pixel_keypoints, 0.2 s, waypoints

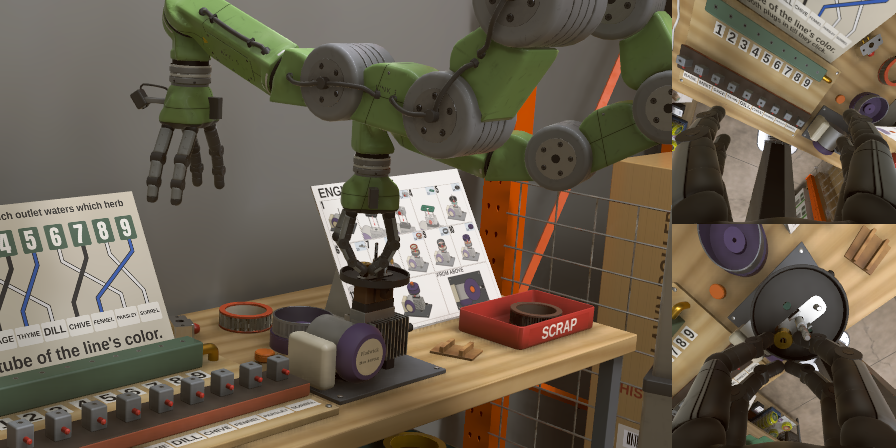R 49 66 1808, -5 98 21, 100 3 8, 19, tips 19 -17 147, 18 17 147, -18 7 144, -18 -8 144. L -217 -54 1637, -5 98 21, 31 -18 93, 126, tips 18 74 147, 18 -74 147, -18 -74 147, -18 74 147. Base. Camera 635, 5 -98 -21

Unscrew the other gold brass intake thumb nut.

R529451501512558504539562497t500499500i500502500m500502500r500498500 L354321500 B500500500
